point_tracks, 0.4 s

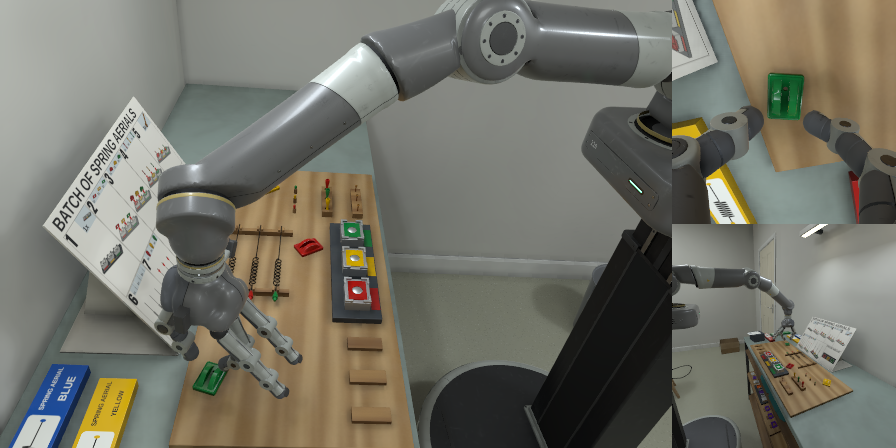R -191 195 766, -10 78 61, 96 24 -15, 33, tips 0 -30 176, 30 125 157, 0 27 178, -30 125 157. Base. Camera 708, 8 -79 -60
0: (203.0, 297.3, 0.693)
1: (191.0, 348.1, 0.770)
2: (223.6, 358.1, 0.762)
3: (0.000, -0.030, 0.176)
4: (0.030, 0.125, 0.157)
5: (0.000, 0.027, 0.178)
6: (-0.030, 0.125, 0.157)
base: (0.000, 0.000, 0.000)

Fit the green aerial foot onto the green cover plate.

0: (206.4, 313.5, 0.713)
1: (194.2, 361.5, 0.790)
2: (226.3, 371.2, 0.782)
3: (0.000, -0.029, 0.176)
